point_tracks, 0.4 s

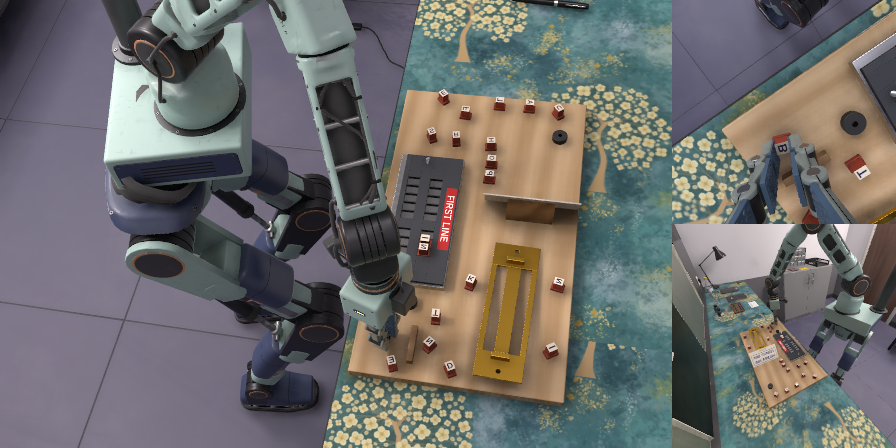R 73 163 1332, 12 53 84, 51 -76 41, 13. Camera 1270, -11 -53 -84
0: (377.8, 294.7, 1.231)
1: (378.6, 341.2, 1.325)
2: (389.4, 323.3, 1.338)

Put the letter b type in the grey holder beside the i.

0: (379.0, 268.9, 1.201)
1: (381.8, 317.8, 1.295)
2: (388.9, 300.7, 1.308)
